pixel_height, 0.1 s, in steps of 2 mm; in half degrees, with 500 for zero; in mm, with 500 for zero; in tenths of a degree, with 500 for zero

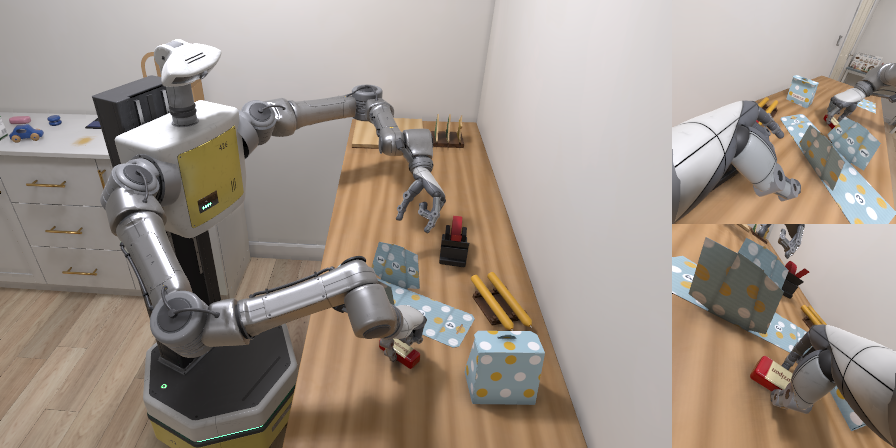R 125 801 730, 5 100 5, 70 -7 71, 19, tips 14 25 134, 16 72 135, 7 48 68, -11 47 60. L 191 697 1062, -48 71 -52, -74 0 68, 48, tips 12 -7 134, 16 -95 135, 7 -47 80, -11 -44 72. Base. Camera 1643, -1 55 83, 100 1 0

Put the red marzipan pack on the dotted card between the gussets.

R399344426500500500485t499509498i501491498m500500501r500500500 L413220473500500500499t500499500i500501500m500500500r500500500
